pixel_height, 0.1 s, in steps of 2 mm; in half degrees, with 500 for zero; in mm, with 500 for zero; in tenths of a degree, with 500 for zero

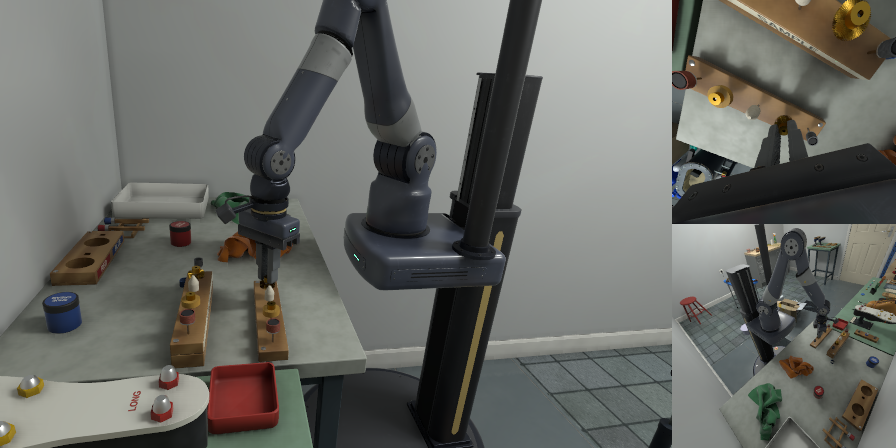R -100 371 704, 1 100 0, -83 1 56, 13. Base. Camera 1242, 3 35 94, 100 -8 0

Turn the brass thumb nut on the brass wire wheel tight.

R267273436500463500515 B500500500
